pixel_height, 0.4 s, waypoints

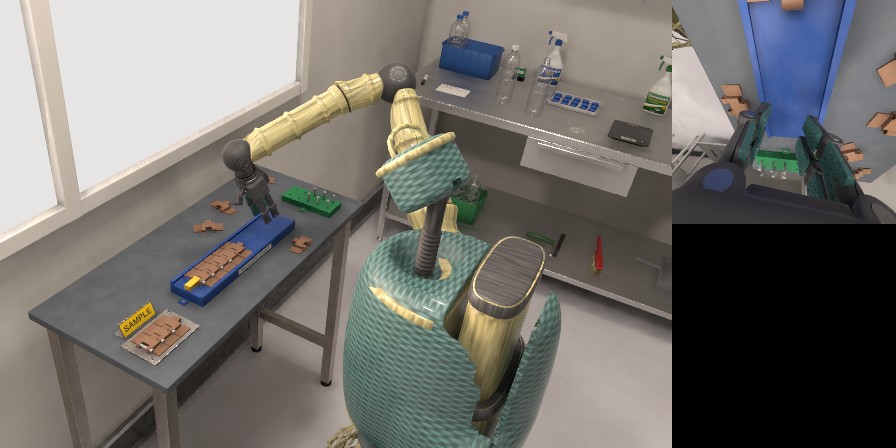R -125 1000 1559, 30 91 28, -69 1 73, 44. Base. Camera 1100, 5 55 83, 100 -9 0

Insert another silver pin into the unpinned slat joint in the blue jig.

R285195102525530464500 B500500500
